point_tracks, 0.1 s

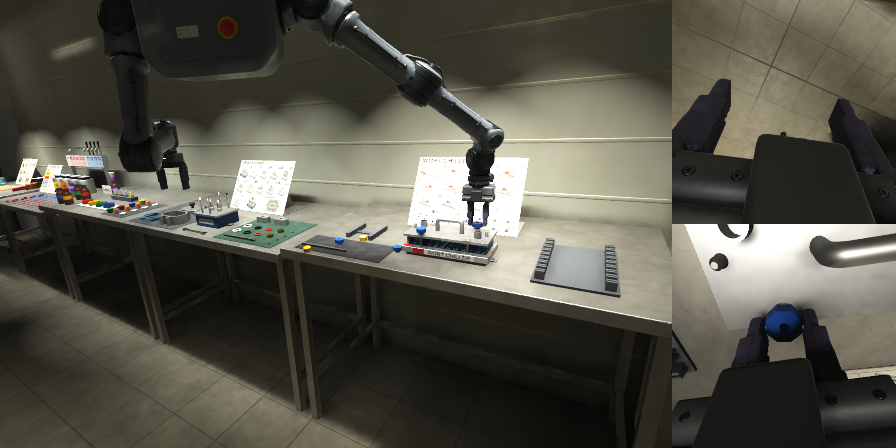R 468 -8 1234, 8 95 30, -85 -9 52, 35. L -614 -144 1424, 7 95 30, 94 3 -34, 94. Base. Camera 505, -8 -95 -30
0: (478.0, 184.9, 1.199)
1: (485.6, 221.3, 1.220)
2: (468.3, 219.9, 1.248)
10: (167.3, 153.4, 1.388)
11: (186.0, 185.1, 1.405)
12: (162.1, 185.1, 1.444)
base: (0.000, 0.000, 0.000)

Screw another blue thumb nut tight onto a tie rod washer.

0: (477.7, 185.3, 1.194)
1: (485.4, 221.8, 1.216)
2: (468.0, 220.4, 1.244)
10: (167.4, 153.3, 1.389)
11: (186.1, 185.0, 1.405)
12: (162.3, 185.1, 1.444)
